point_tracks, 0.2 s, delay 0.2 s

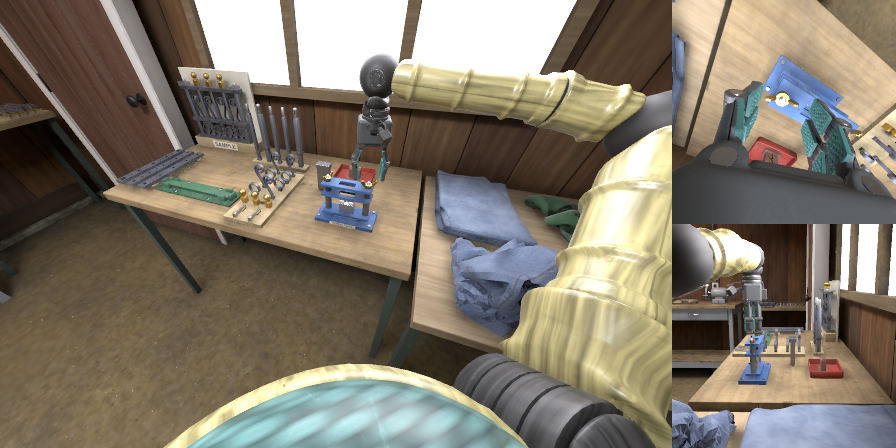R 95 -150 643, 0 74 67, -100 -4 5, 62. Base. Head -21 42. Camera 513, 0 -74 -67
0: (372.8, 127.8, 0.562)
1: (382.4, 171.1, 0.641)
2: (353.8, 170.2, 0.645)
base: (0.000, 0.000, 0.000)
head: (-0.375, 0.739)

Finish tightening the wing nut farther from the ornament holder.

0: (372.2, 140.5, 0.583)
1: (375.1, 180.5, 0.663)
2: (360.9, 180.6, 0.663)
